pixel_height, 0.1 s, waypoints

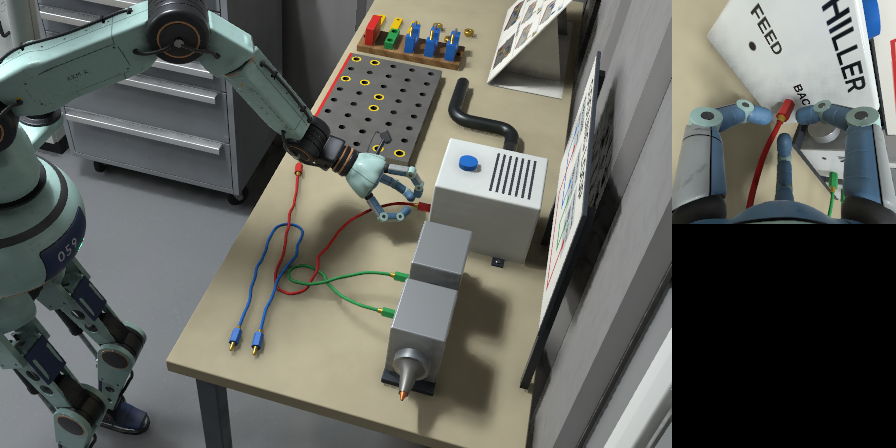R 201 991 1107, 88 41 -25, -5 -44 -90, 30, tips 0 -23 133, 20 11 133, -20 12 133. Base. Camera 1053, 3 69 72, 100 -4 0

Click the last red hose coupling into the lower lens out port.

R391184090495478500500t500500500i501501500m500500500 B501500500
